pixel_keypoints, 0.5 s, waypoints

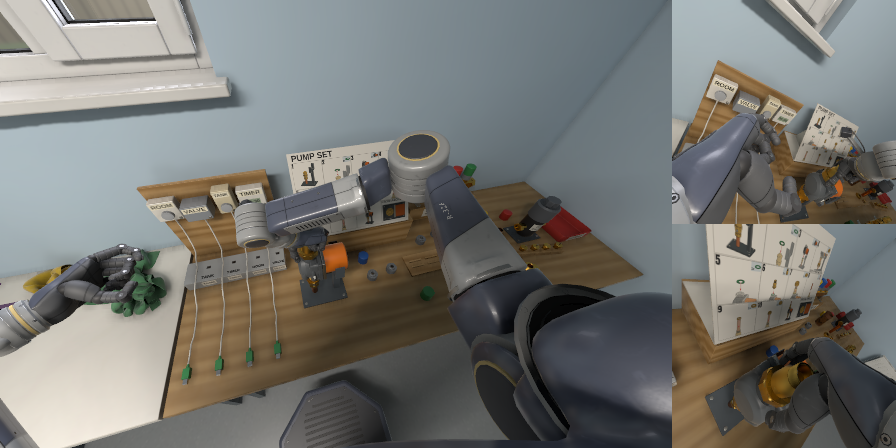R -77 71 622, 0 66 75, 71 -53 46, 65, tips 13 7 124, 24 88 126, 6 86 125, -10 42 57, -22 42 53. L -375 90 435, 90 -4 43, 33 71 -62, 30, tips 16 -16 107, 16 -78 107, 6 -44 74, -10 -40 66, -22 -39 59. Base. Head -14 49. Camera 787, 0 -66 -75

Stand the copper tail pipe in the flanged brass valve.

R467494499459551496484523503t502500500i499499500m500501500r500498508l501498506 L219581500305586495310550504t500500500i500500500m500500500r500500500l500500500 B500500500
